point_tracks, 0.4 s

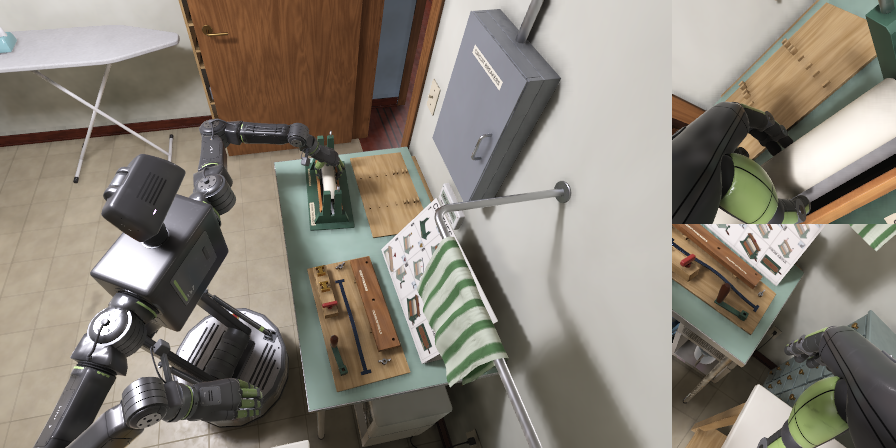R -233 385 848, -2 58 81, 96 -20 17, 96, tips 15 -12 123, 21 106 124, 4 106 125, -13 107 122, -28 104 102. L -28 -184 1478, -3 57 82, -100 6 -7, 50, tips 16 -14 124, 24 -79 126, 6 -80 126, -10 -40 64, -22 -40 58. Base. Camera 1212, 3 -58 -81
0: (215.9, 386.1, 0.751)
1: (201.2, 407.0, 0.839)
2: (255.0, 392.1, 0.858)
3: (0.015, -0.012, 0.123)
4: (0.021, 0.106, 0.124)
5: (0.004, 0.106, 0.125)
6: (-0.013, 0.107, 0.122)
7: (-0.028, 0.104, 0.102)
10: (328.1, 151.8, 1.380)
11: (318.6, 175.1, 1.476)
12: (336.9, 174.2, 1.481)
13: (0.016, -0.014, 0.124)
14: (0.024, -0.079, 0.126)
15: (0.006, -0.080, 0.126)
16: (-0.010, -0.040, 0.064)
17: (-0.022, -0.040, 0.058)
base: (0.000, 0.000, 0.000)

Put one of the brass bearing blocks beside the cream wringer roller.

0: (215.9, 386.1, 0.751)
1: (201.2, 406.9, 0.838)
2: (255.0, 392.1, 0.858)
10: (328.2, 147.8, 1.365)
11: (318.7, 171.5, 1.461)
12: (336.9, 170.6, 1.466)
14: (0.024, -0.078, 0.126)
16: (-0.010, -0.040, 0.065)
17: (-0.022, -0.039, 0.058)
